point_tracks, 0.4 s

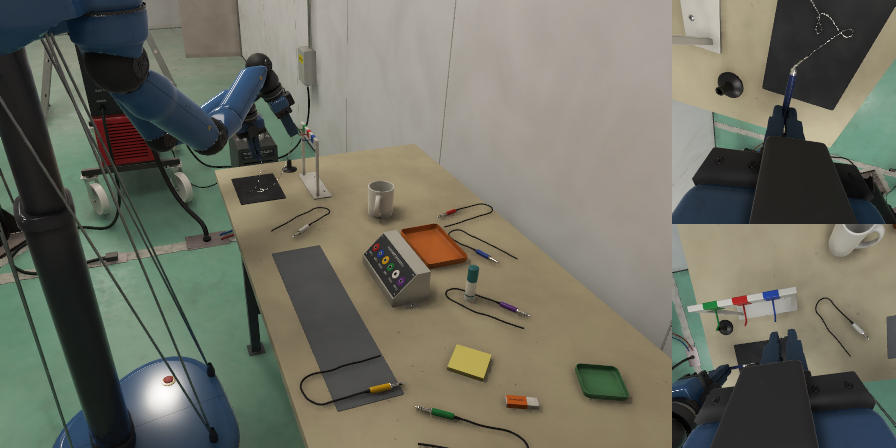R -136 -288 1717, 38 72 58, 33 48 -81, 12. L -278 -246 1929, 12 83 54, -91 31 -27, 8. Base. Camera 850, 0 -86 -50
0: (273.7, 96.4, 1.648)
1: (289.5, 127.8, 1.730)
2: (292.3, 131.4, 1.704)
10: (247.5, 119.8, 1.864)
11: (250.9, 153.2, 1.925)
12: (258.5, 151.0, 1.933)
base: (0.000, 0.000, 0.000)

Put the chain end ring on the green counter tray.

0: (277.7, 102.6, 1.560)
1: (295.6, 134.4, 1.643)
2: (298.6, 137.8, 1.620)
10: (242.3, 109.2, 1.812)
11: (253.3, 141.8, 1.880)
12: (258.4, 139.0, 1.885)
